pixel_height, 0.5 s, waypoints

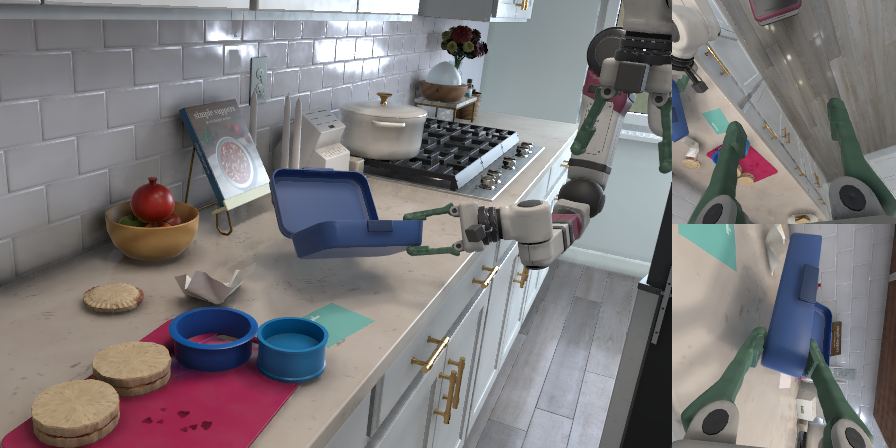R 174 401 1133, -94 27 19, -16 -87 46, 43. L 396 170 861, 0 100 0, 77 0 -63, 100. Camera 518, 3 33 94, 100 -8 0

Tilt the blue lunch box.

R394214157466530477490 L621153348
